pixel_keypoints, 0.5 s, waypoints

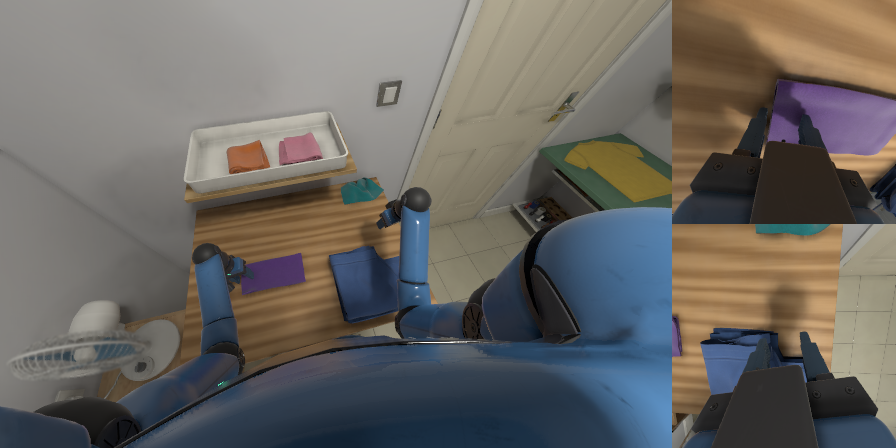R 185 -6 823, -15 25 96, 91 -35 23, 45. L -358 208 876, 17 50 85, 95 -31 -1, 46. Base. Camera 1629, 0 -55 -84

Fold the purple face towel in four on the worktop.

R562481500 L390562503 B500500500
